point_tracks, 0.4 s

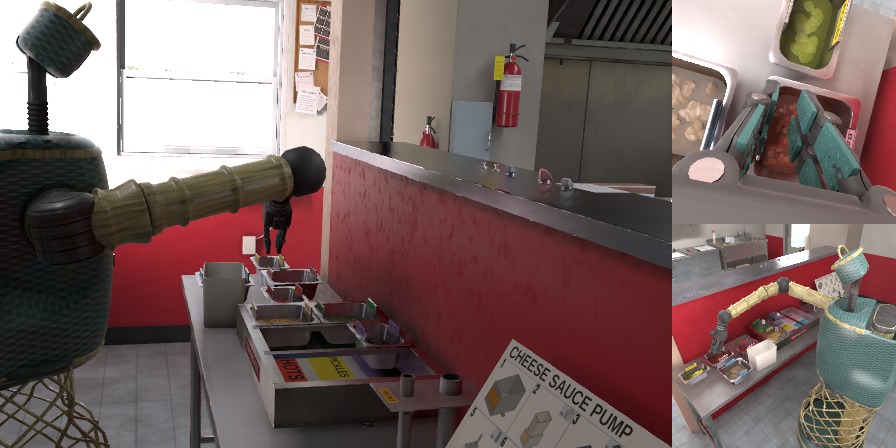R -193 63 2329, -16 80 59, 97 0 26, 21. Camera 630, 4 -98 -17
0: (276.4, 212.1, 2.258)
1: (265.5, 243.5, 2.323)
2: (278.7, 243.4, 2.334)

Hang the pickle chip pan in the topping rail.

0: (266.2, 209.3, 2.348)
1: (256.1, 239.4, 2.414)
2: (268.8, 239.2, 2.424)
